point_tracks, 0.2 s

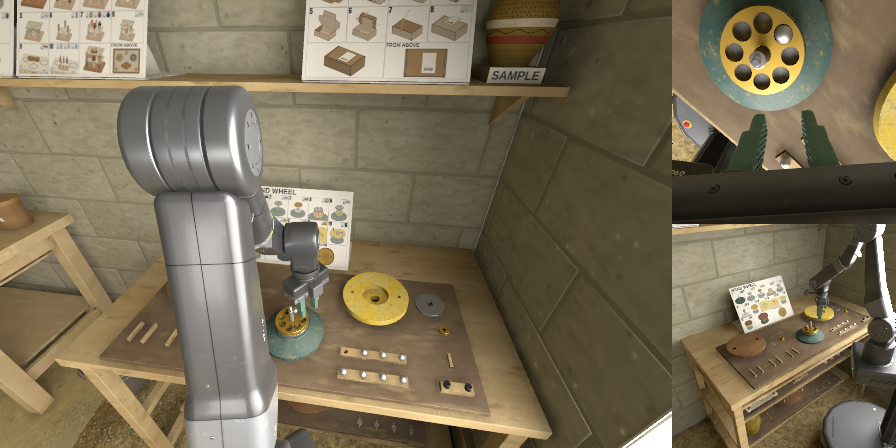R -74 222 734, -1 84 54, 70 -39 60, 31. Base. Camera 730, 0 -84 -54
0: (304.7, 273.2, 0.669)
1: (299.6, 312.5, 0.719)
2: (314.3, 301.4, 0.750)
base: (0.000, 0.000, 0.000)

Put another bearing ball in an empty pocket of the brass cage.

0: (317.2, 290.5, 0.650)
1: (311.9, 330.2, 0.698)
2: (325.3, 317.2, 0.731)
